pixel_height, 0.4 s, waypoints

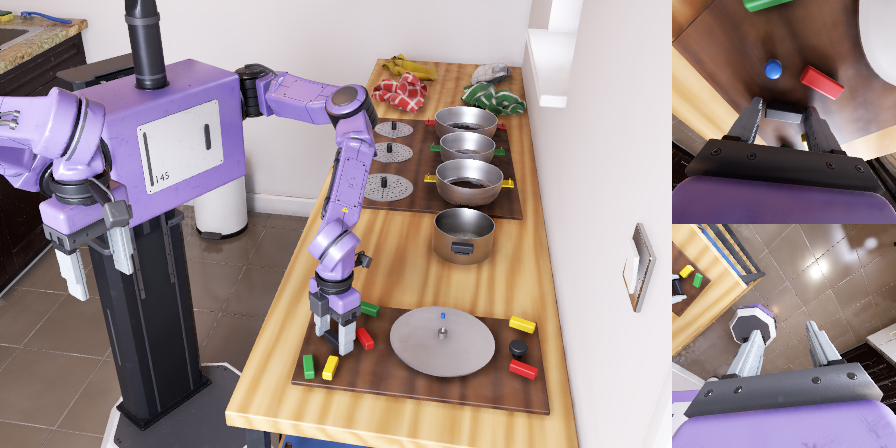R -305 514 713, 0 100 0, -59 0 -81, 60. L 0 847 976, 0 100 -1, 63 -1 -77, 60. Base. Camera 871, 0 52 85, 100 0 0

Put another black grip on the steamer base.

R100274358 L333337023500500500477 B500500500
